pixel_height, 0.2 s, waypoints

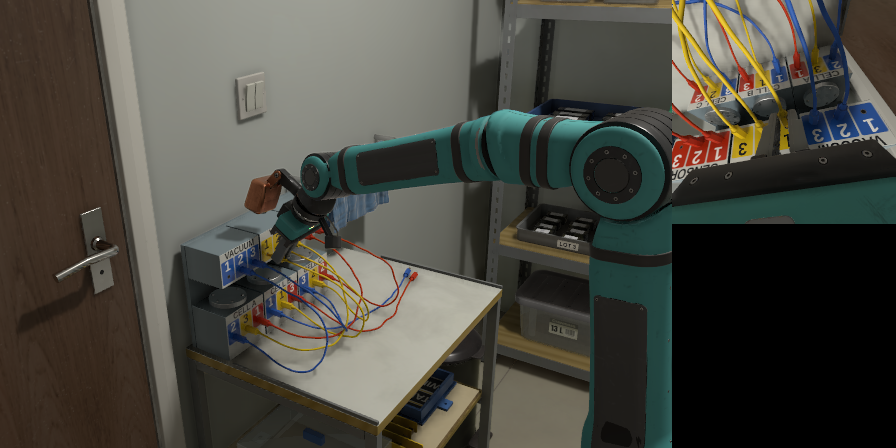R -124 579 1228, -46 84 30, -56 0 -83, 12. Base. Camera 769, -1 39 92, 100 2 0

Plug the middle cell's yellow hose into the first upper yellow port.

R278253190500500500488 B500500500
